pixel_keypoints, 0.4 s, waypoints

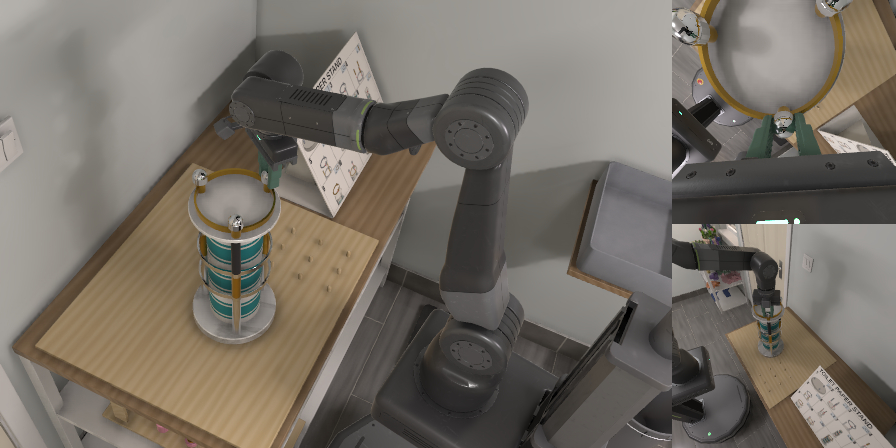R -124 -89 1254, -11 63 77, -51 -70 50, 25. Base. Camera 2066, 11 -63 -76

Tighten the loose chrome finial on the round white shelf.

R435355500431433503434421496 B500500500
